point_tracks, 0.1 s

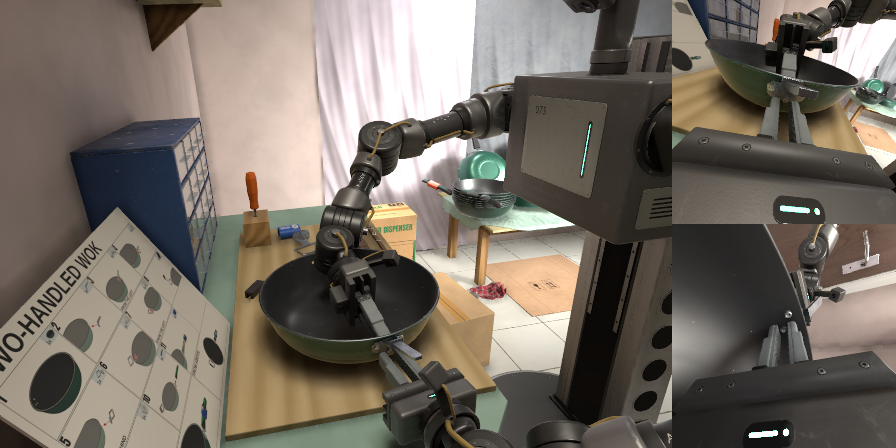R 71 176 637, 36 60 -71, -3 -76 -65, 12. L 85 202 613, -36 -30 88, 93 -17 32, 14. Base. Camera 475, -5 -93 -36
0: (350.9, 282.3, 0.723)
1: (380.8, 343.0, 0.648)
2: (381.8, 330.9, 0.627)
10: (439.3, 417.4, 0.507)
11: (402.3, 356.0, 0.618)
12: (382.0, 362.4, 0.607)
base: (0.000, 0.000, 0.000)

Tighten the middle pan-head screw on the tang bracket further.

0: (350.9, 282.4, 0.723)
1: (380.8, 343.0, 0.648)
2: (381.8, 330.8, 0.627)
10: (437.8, 414.8, 0.509)
11: (401.2, 354.1, 0.621)
12: (380.9, 360.5, 0.610)
